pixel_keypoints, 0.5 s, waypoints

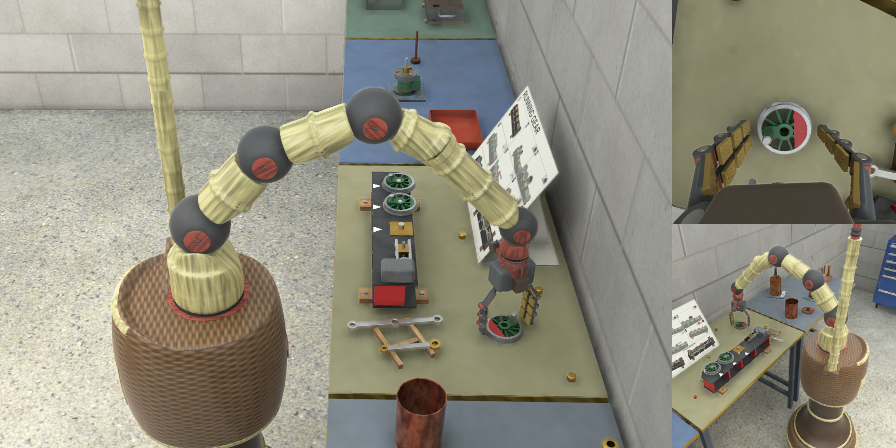R 392 228 1917, 2 81 59, -93 23 -29, 104. Base. Camera 1345, -1 -81 -59

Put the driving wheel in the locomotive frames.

R672587500682638498649653503 B500500500
